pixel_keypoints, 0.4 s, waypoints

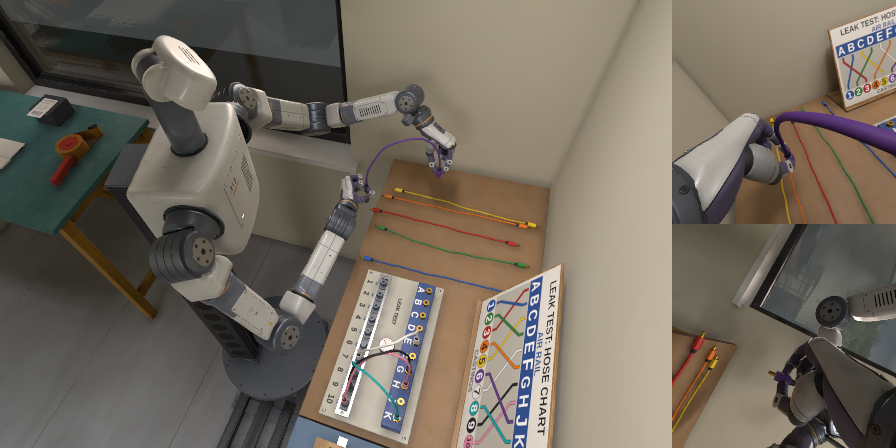R 102 -117 1360, 80 -33 50, -59 -63 51, 2, tips 18 34 106, 19 57 108, 7 45 62, -11 43 55, -22 42 50. L 308 -165 1322, 2 85 53, -93 -17 32, 2, tips 15 -36 124, 16 -60 125, 7 -45 63, -10 -43 56, -22 -42 50. Base. Camera 1203, -8 -58 -81

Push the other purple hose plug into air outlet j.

R501459500533443502531440498t501511495i503488493m500500500r500500500l500500500 L605359500599416499603417501t502486496i502513496m500500500r500500500l500500500 B500500491
